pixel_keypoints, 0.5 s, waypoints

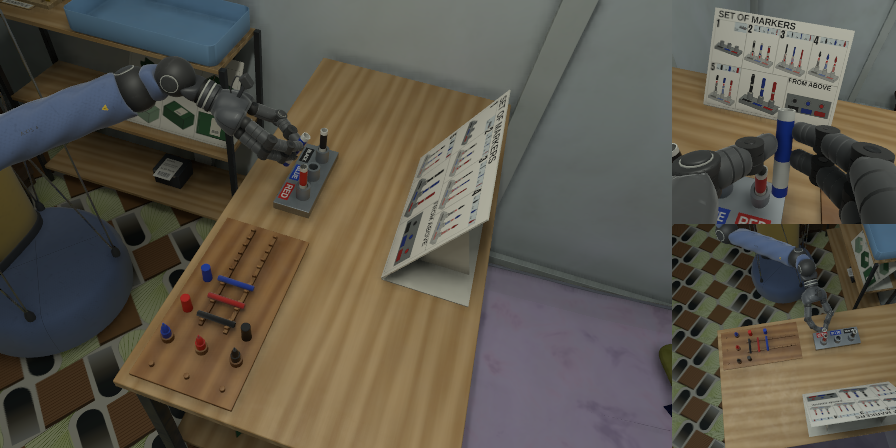R -91 -168 1045, 85 46 26, -16 69 -70, 12, tips 0 -18 176, 15 17 178, -15 16 178. Base. Camera 886, 8 -65 -76

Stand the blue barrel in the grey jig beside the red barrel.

R419318573472340532469348542t500509497i500493497m500493497 B500500500
